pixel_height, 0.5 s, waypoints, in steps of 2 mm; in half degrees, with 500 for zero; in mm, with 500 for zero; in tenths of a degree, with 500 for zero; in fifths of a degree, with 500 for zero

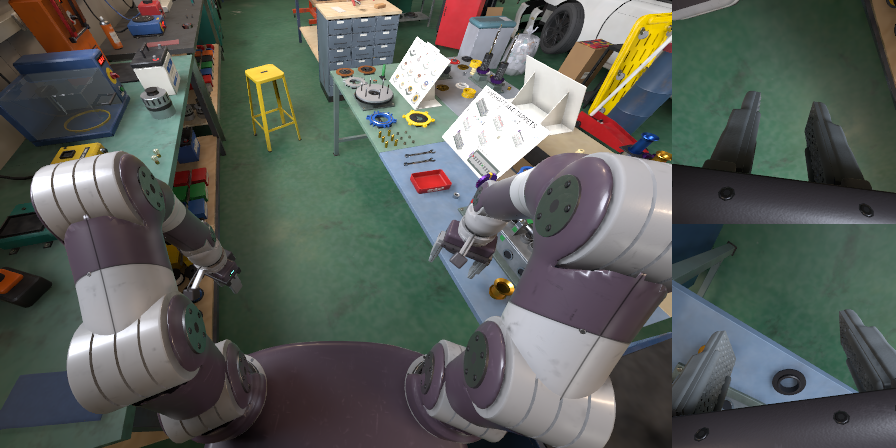R 286 559 313, -1 100 0, -88 0 48, 84. L -295 671 310, 0 100 0, -91 0 41, 38. Base. Head 0 52. Camera 1607, 0 79 61, 100 0 0

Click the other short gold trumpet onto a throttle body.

R489273472500540500499 L229283468 E501500
